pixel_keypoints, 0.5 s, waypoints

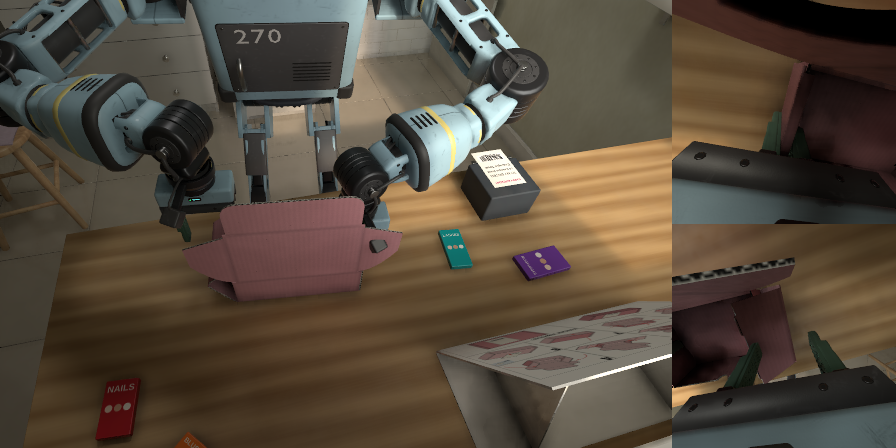R -219 13 706, -4 64 76, -99 8 -12, 65. L 34 57 808, -3 64 76, -99 8 -10, 9. Base. Camera 683, 3 -64 -77

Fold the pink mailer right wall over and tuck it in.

R386453540426518536370525534 L520483502511543503521542501
